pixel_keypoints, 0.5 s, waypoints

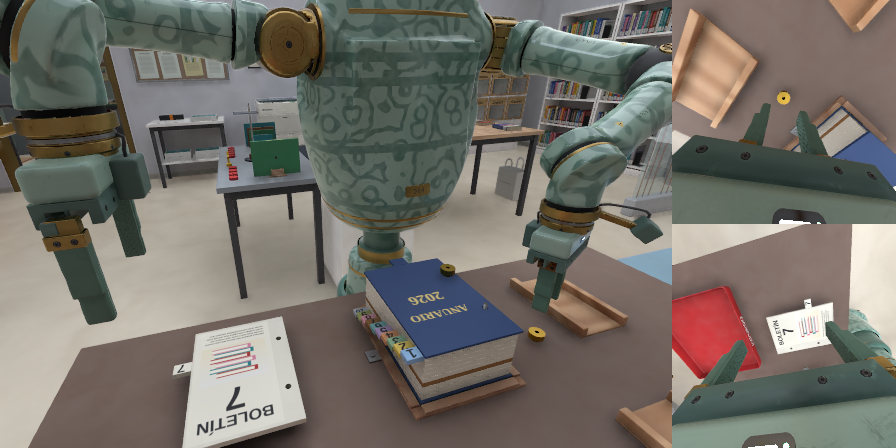R -216 48 337, 2 91 41, -28 -38 88, 110. L 326 112 522, 3 92 39, -74 28 -61, 38. Base. Camera 403, -3 -92 -40

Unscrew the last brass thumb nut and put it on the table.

R244392500 L710456487673566530713569448 B499500500
